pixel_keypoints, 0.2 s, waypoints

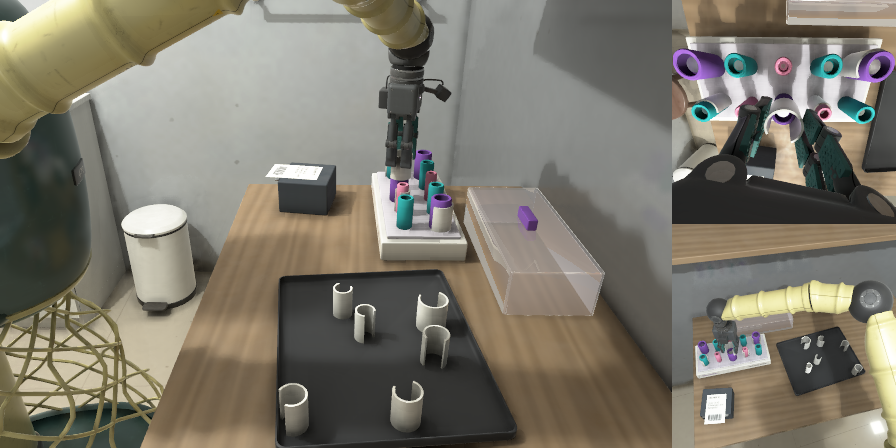R 132 -142 1069, -1 88 47, -29 45 -85, 42. Base. Camera 526, 0 -88 -47

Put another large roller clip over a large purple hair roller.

R568307500565388496561400504 B500500500
